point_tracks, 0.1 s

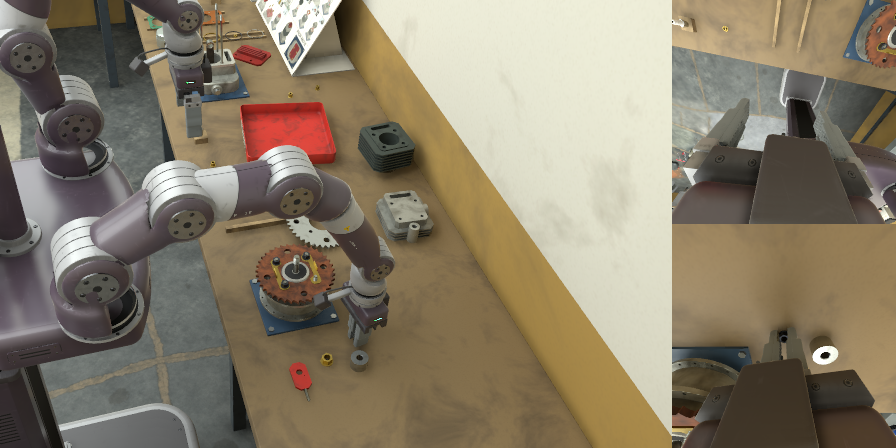R 44 220 1489, -10 71 69, 48 64 -60, 12. L -287 -213 1478, -8 71 69, 32 68 -66, 94. Base. Camera 1199, 9 -72 -69
0: (364.8, 295.4, 1.406)
1: (353.2, 328.9, 1.499)
2: (361.3, 340.8, 1.480)
10: (184.4, 61.0, 1.395)
11: (193.7, 131.5, 1.440)
12: (182.4, 97.5, 1.516)
base: (0.000, 0.000, 0.000)

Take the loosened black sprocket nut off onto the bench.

0: (364.6, 295.4, 1.406)
1: (351.8, 327.1, 1.502)
2: (362.4, 342.7, 1.477)
10: (184.2, 61.0, 1.395)
11: (193.6, 131.5, 1.440)
12: (182.3, 97.5, 1.516)
